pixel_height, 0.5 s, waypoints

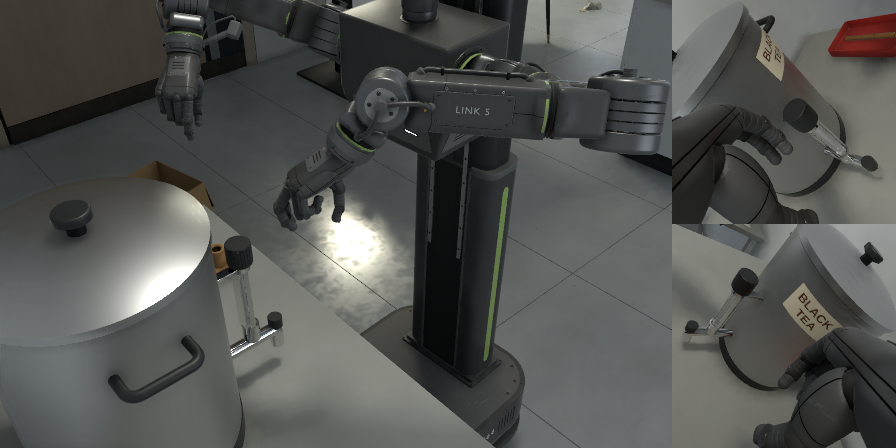R -255 532 1009, 0 100 0, -12 0 -99, 21, tips 13 16 105, 13 63 105, 6 36 62, -8 34 56, -18 32 50. L -55 558 778, 0 100 0, 99 0 14, 48, tips 13 -9 104, 20 -70 105, 5 -69 105, -8 -33 56, -18 -33 50. Base. Camera 875, -3 59 81, 100 4 0

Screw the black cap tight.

done
